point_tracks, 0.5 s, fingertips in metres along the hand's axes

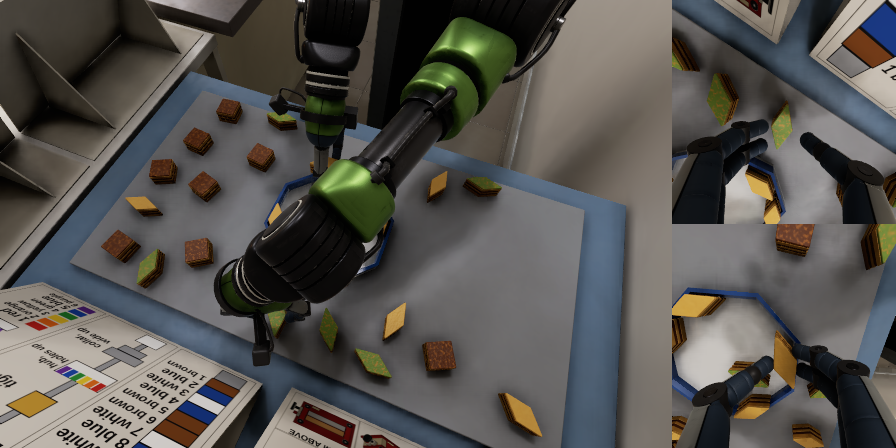R -15 -107 612, 0 44 90, 21 -88 43, 20, tips 0 -19 145, 12 17 147, -12 19 146. L -93 126 514, 0 44 90, -100 8 -4, 34, tips 0 26 146, 12 -25 146, -12 -25 146. Base. Camera 587, 0 -44 -90
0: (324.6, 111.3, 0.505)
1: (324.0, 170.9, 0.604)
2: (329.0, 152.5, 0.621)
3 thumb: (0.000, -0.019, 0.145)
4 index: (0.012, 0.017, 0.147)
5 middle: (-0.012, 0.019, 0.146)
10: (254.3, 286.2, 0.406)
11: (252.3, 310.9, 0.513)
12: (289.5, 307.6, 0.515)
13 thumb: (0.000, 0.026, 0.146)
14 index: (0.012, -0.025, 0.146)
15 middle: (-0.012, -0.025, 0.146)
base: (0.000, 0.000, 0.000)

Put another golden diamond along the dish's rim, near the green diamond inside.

0: (325.9, 117.3, 0.515)
1: (325.9, 171.5, 0.617)
2: (329.1, 159.9, 0.628)
3 thumb: (0.000, -0.017, 0.145)
4 index: (0.012, 0.015, 0.146)
5 middle: (-0.012, 0.017, 0.146)
10: (258.7, 291.3, 0.430)
11: (256.0, 313.8, 0.537)
12: (291.4, 310.7, 0.539)
